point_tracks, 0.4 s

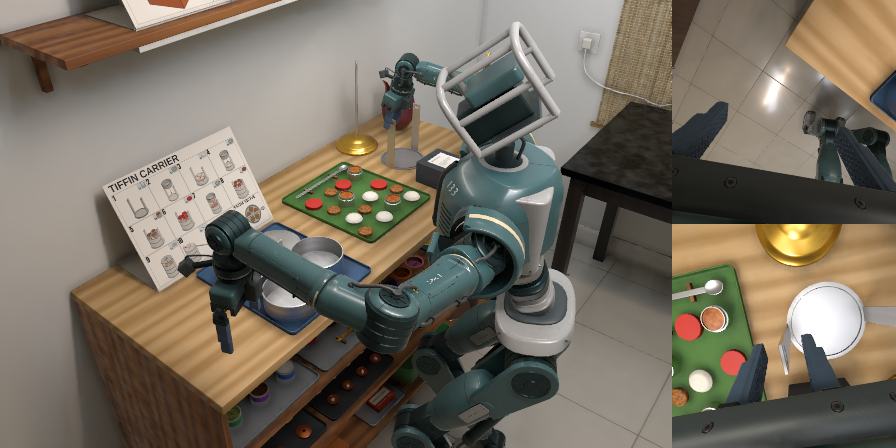R 178 -327 2007, -17 71 69, 63 -46 63, 36. L -176 186 1156, 2 82 57, 30 -55 78, 110. Base. Camera 1050, -3 -82 -57
0: (399.3, 89.8, 1.925)
1: (385.2, 124.7, 1.990)
2: (395.2, 118.4, 2.025)
10: (233.3, 272.9, 1.088)
11: (254.6, 300.6, 1.207)
12: (225.0, 347.7, 1.106)
base: (0.000, 0.000, 0.000)

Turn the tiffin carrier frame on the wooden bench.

0: (399.1, 94.7, 1.934)
1: (388.3, 127.2, 2.010)
2: (391.8, 124.9, 2.023)
10: (233.3, 272.9, 1.088)
11: (254.6, 300.6, 1.207)
12: (225.0, 347.6, 1.105)
